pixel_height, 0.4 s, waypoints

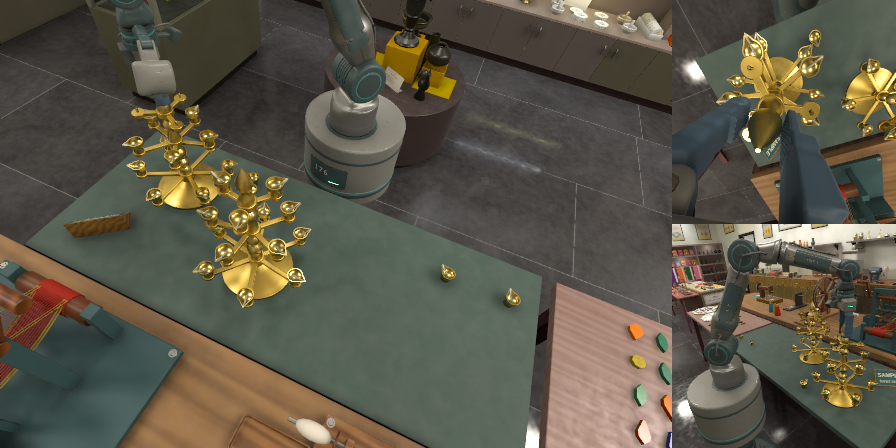R -361 551 737, 1 100 0, 50 -1 -87, 43. Base. Camera 878, 7 81 59, 100 -9 0

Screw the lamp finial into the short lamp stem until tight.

R167094326499388500500 B500500500
